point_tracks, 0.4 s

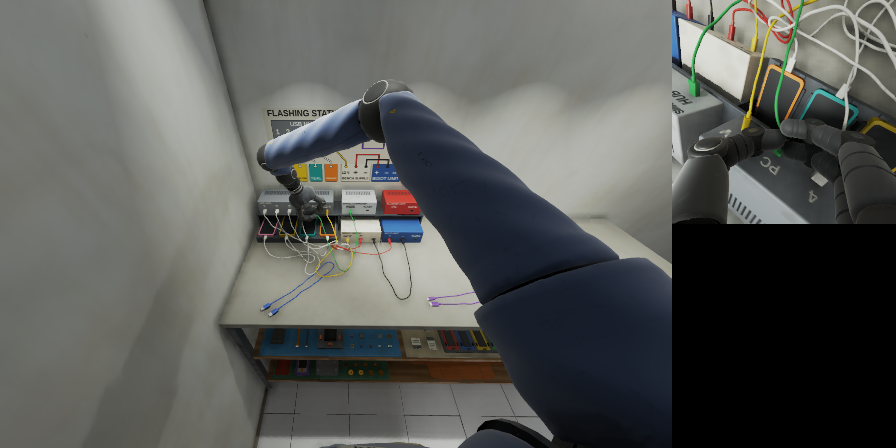R -96 -44 1032, 33 52 79, -86 50 3, 0, tips 0 -10 159, 15 5 159, -15 10 161. Base. Camera 761, 0 -76 -65
0: (302.5, 197.5, 0.937)
1: (316.0, 212.4, 1.031)
2: (312.2, 214.5, 1.032)
3: (0.000, -0.010, 0.159)
4: (0.015, 0.005, 0.159)
5: (-0.015, 0.010, 0.161)
base: (0.000, 0.000, 0.000)

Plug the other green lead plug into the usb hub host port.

0: (305.9, 196.3, 0.933)
1: (317.6, 211.5, 1.031)
2: (310.6, 214.6, 1.030)
3: (0.000, -0.020, 0.158)
4: (0.015, 0.019, 0.160)
5: (-0.015, 0.018, 0.160)
